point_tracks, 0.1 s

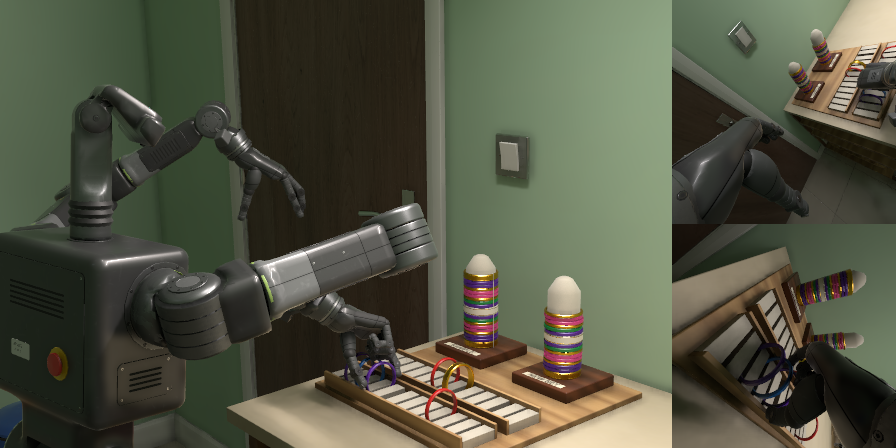R 77 270 1679, 35 90 -25, 81 -16 57, 41, tips 15 9 125, 15 86 126, 6 44 69, -10 40 61, -21 40 55. L -133 -22 1911, 4 98 22, -99 6 -9, 96, tips 15 12 123, 21 -106 124, 4 -106 125, -13 -107 122, -28 -104 102. Base. Camera 691, -3 -97 -22
0: (354.2, 311.8, 1.708)
1: (364.5, 378.4, 1.661)
2: (391.2, 369.9, 1.696)
3: (0.015, 0.009, 0.125)
4: (0.015, 0.086, 0.126)
5: (0.006, 0.044, 0.069)
6: (-0.010, 0.040, 0.061)
7: (-0.021, 0.040, 0.055)
10: (266.7, 153.7, 1.884)
11: (241.2, 213.9, 1.905)
12: (298.3, 210.5, 1.916)
13: (0.015, 0.012, 0.123)
14: (0.021, -0.106, 0.124)
15: (0.004, -0.106, 0.125)
16: (-0.013, -0.107, 0.122)
17: (-0.028, -0.104, 0.102)
base: (0.000, 0.000, 0.000)

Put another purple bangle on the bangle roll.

0: (353.9, 304.5, 1.705)
1: (367.6, 370.0, 1.662)
2: (387.7, 363.7, 1.688)
3: (0.016, 0.021, 0.124)
4: (0.016, 0.074, 0.125)
5: (0.006, 0.044, 0.066)
6: (-0.010, 0.040, 0.059)
7: (-0.021, 0.040, 0.054)
10: (266.8, 153.7, 1.884)
11: (241.3, 213.8, 1.905)
12: (298.3, 210.5, 1.916)
